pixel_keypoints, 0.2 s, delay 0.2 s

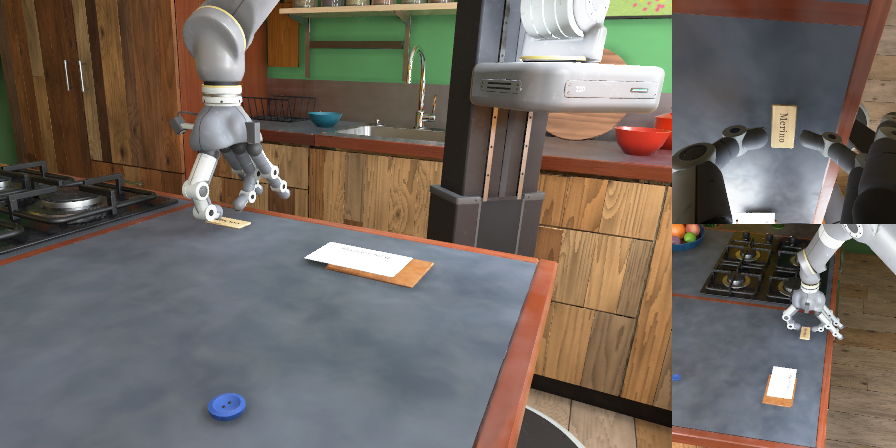R -179 -19 822, -2 95 31, 46 -27 85, 38, tips 0 -32 158, 30 124 158, 0 30 160, -30 124 158. Camera 248, 3 -96 -29

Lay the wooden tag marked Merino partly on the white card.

R388388507379502504403487509t500500500i500502499m500500500r500502499
